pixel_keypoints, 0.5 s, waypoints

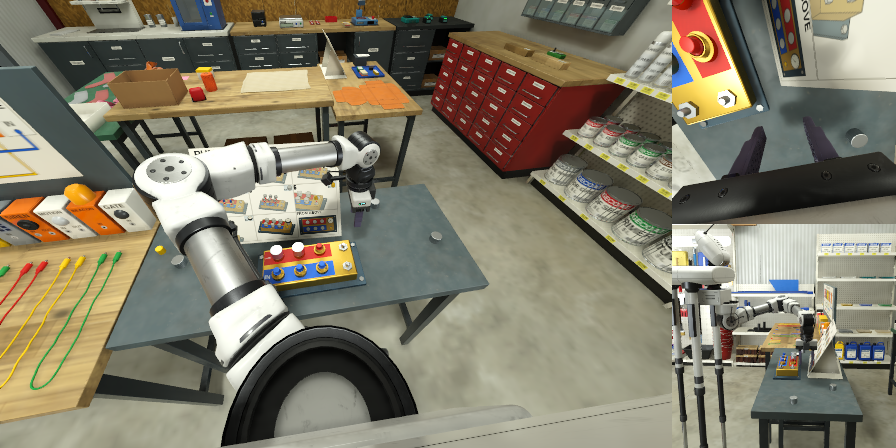R 60 -25 681, 0 65 76, -11 -76 64, 50. Base. Head -7 50. Camera 607, 0 -65 -76

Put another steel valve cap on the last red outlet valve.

R540418628543468625527453600 B500500500
